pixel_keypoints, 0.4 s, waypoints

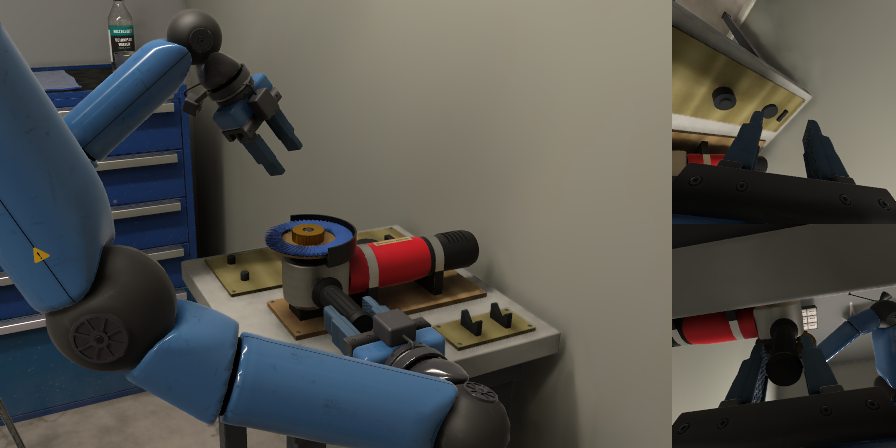R 18 106 810, -44 -33 84, -90 18 -40, 39. L -82 -106 1096, 51 68 52, 45 -73 52, 46. Base. Camera 449, 2 -93 -36

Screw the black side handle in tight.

R568714500530605486499666515 L402307500 B500500500
